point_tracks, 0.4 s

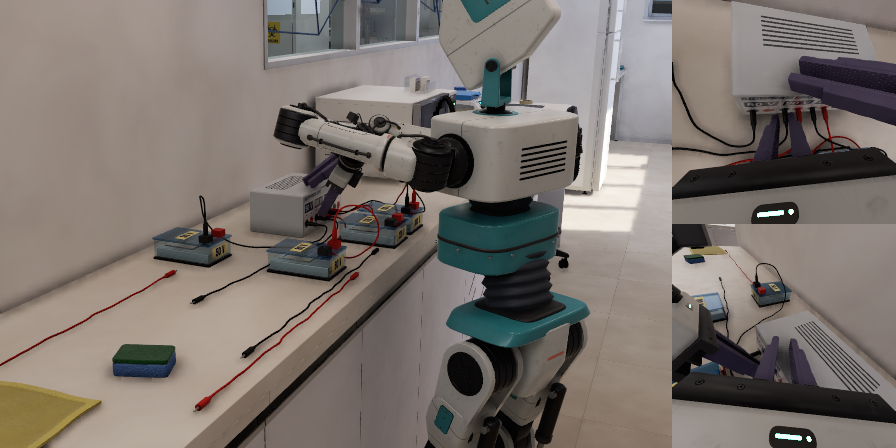R -69 -116 2220, -74 60 -31, -53 -23 82, 20. L -30 -41 2206, -38 67 64, 36 -53 77, 17. Base. Camera 1538, 1 -96 -27
0: (342.0, 155.2, 2.258)
1: (313.4, 181.8, 2.204)
2: (305.9, 179.0, 2.237)
10: (340.7, 176.6, 2.129)
11: (326.4, 204.6, 2.220)
12: (321.4, 211.6, 2.191)
base: (0.000, 0.000, 0.000)

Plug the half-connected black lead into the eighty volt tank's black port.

0: (342.0, 155.3, 2.258)
1: (313.4, 181.8, 2.204)
2: (305.9, 179.0, 2.237)
10: (341.3, 161.7, 2.060)
11: (322.6, 193.3, 2.141)
12: (319.8, 200.7, 2.107)
